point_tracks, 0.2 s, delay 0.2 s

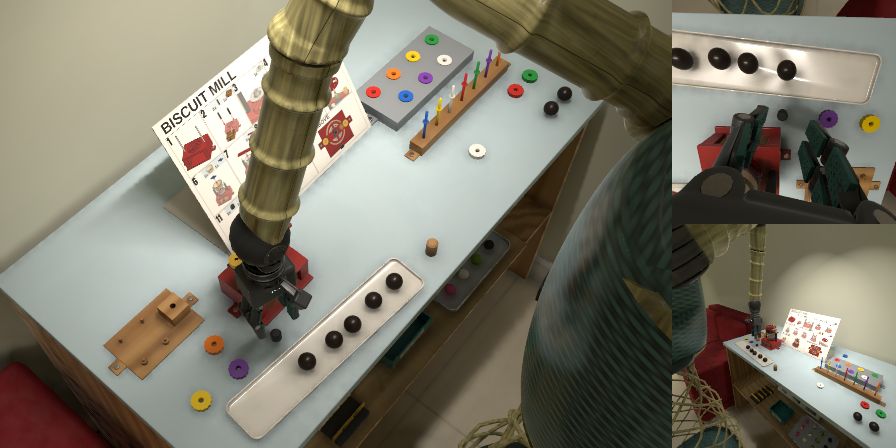R -107 147 1313, 0 57 82, -82 47 -32, 52. Base. Camera 2062, 0 -56 -83
0: (264.9, 274.7, 1.214)
1: (288.7, 301.1, 1.325)
2: (252.0, 322.8, 1.302)
base: (0.000, 0.000, 0.000)

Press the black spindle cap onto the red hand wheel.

0: (266.9, 284.7, 1.243)
1: (289.6, 309.7, 1.353)
2: (253.7, 331.0, 1.330)
